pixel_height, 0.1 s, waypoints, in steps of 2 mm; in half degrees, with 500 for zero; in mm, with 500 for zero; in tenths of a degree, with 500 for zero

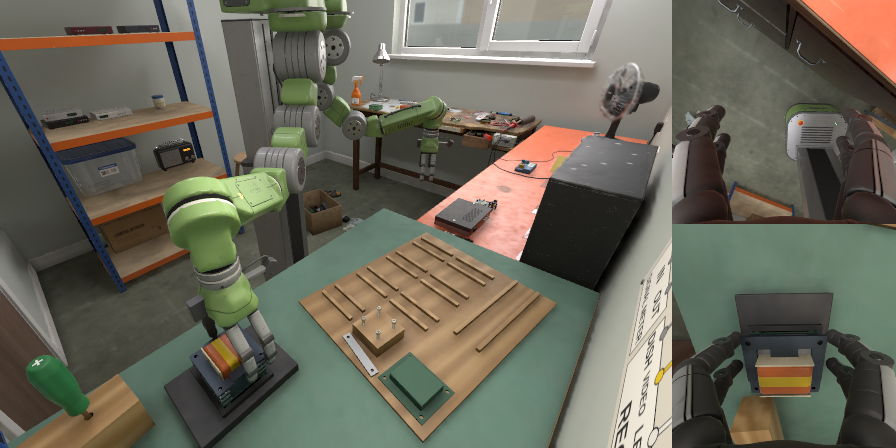R -173 445 335, 0 100 0, 73 0 -68, 91, tips 18 -53 147, 18 54 147, -18 59 146, -18 -60 146. L 364 532 1238, 0 100 0, -21 0 -98, 126, tips 18 74 147, 18 -74 147, -18 -74 147, -18 74 147. Base. Camera 1378, -2 54 84, 100 3 0

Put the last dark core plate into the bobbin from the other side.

R235346467501500499485t500507500i500488501m500500500r500500500 L425170423500500500500 B500500500
